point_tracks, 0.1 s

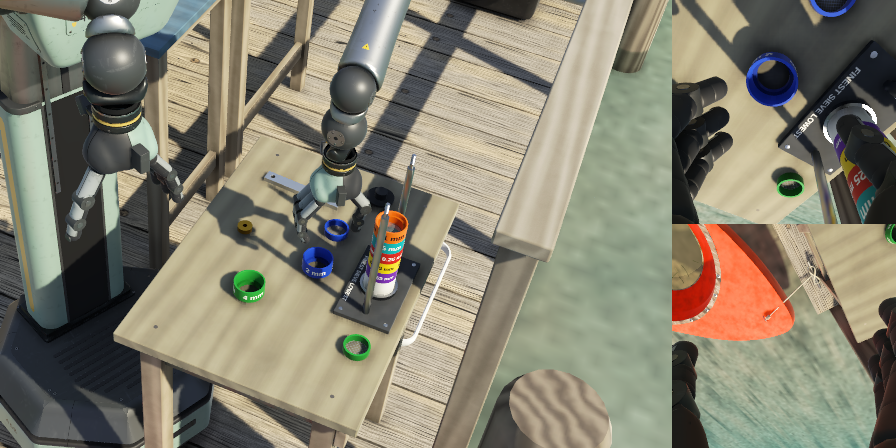R -286 -25 1275, -11 71 70, 72 -42 55, 126, tips 0 -75 145, 23 74 147, 0 74 147, -23 74 147. L -11 3 1746, -11 71 70, 98 -4 19, 80, tips 0 49 145, 23 -48 147, 0 -48 147, -23 -47 147. Base. Camera 1334, 11 -71 -70
0: (117.3, 135.2, 1.192)
1: (73.8, 227.9, 1.235)
2: (165.9, 182.7, 1.315)
3: (0.000, -0.075, 0.145)
4: (0.023, 0.074, 0.147)
5: (0.000, 0.074, 0.147)
6: (-0.023, 0.074, 0.147)
10: (335.9, 176.2, 1.662)
11: (355.3, 223.6, 1.755)
12: (301.9, 225.9, 1.736)
13: (0.000, 0.049, 0.145)
14: (0.023, -0.048, 0.147)
15: (0.000, -0.048, 0.147)
16: (-0.023, -0.047, 0.147)
base: (0.000, 0.000, 0.000)

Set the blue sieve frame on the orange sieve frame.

0: (117.1, 135.1, 1.192)
1: (73.7, 227.8, 1.235)
2: (165.8, 182.6, 1.316)
10: (328.0, 192.2, 1.688)
11: (347.7, 238.8, 1.780)
12: (294.7, 240.5, 1.762)
14: (0.023, -0.048, 0.146)
16: (-0.023, -0.048, 0.147)
